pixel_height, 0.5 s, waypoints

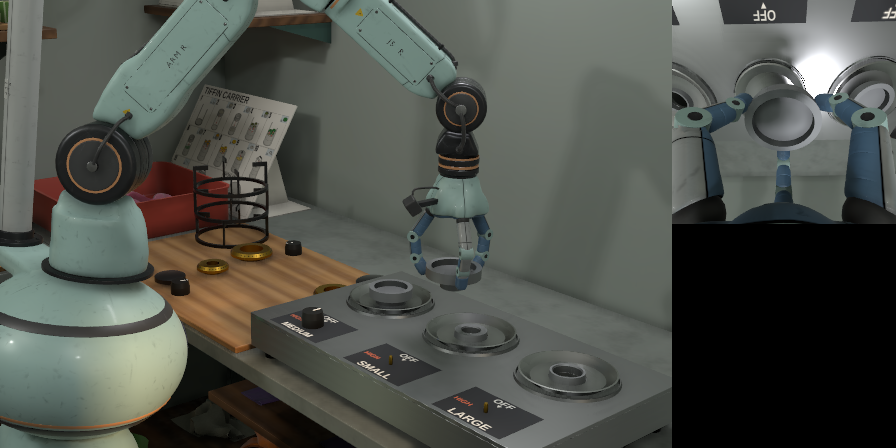R 180 494 1411, -1 100 0, -13 0 99, 77, tips 0 -47 146, 40 23 146, -40 22 146. Base. Camera 673, 0 29 96, 100 -1 0

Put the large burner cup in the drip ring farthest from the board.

R536292185499500499485t500528493i466480487m535481488
